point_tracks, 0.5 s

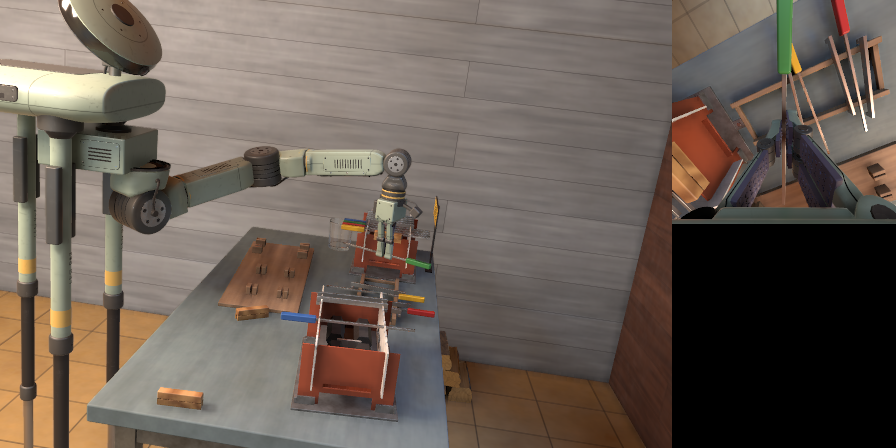R 136 74 1825, -11 96 26, -51 18 -84, 4. Base. Camera 659, 11 -96 -26
0: (390.5, 207.7, 1.794)
1: (386.9, 249.4, 1.835)
2: (383.0, 251.2, 1.815)
base: (0.000, 0.000, 0.000)

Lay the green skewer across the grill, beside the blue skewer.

0: (386.7, 202.4, 1.673)
1: (384.0, 248.0, 1.708)
2: (377.2, 248.3, 1.699)
